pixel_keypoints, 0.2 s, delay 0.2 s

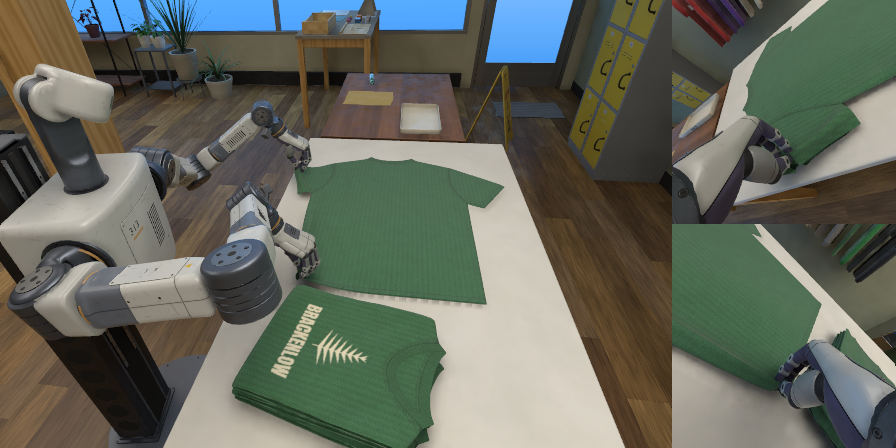R -87 105 981, 0 80 60, 100 4 -5, 0, tips 10 47 121, 21 54 124, 4 60 125, -12 53 122, -28 55 109. L -129 -199 1388, 2 80 60, -100 4 -1, 0, tips 16 -46 121, 22 -58 126, 3 -54 124, -12 -51 122, -28 -53 109. Base. Camera 711, -3 -80 -60

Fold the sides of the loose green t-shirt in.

R453499498451555498458556498t510531481i499482491m501487495r500500500l500501500 L452362498t505468480i497523489m501508496r500499500l500500500 B500500500
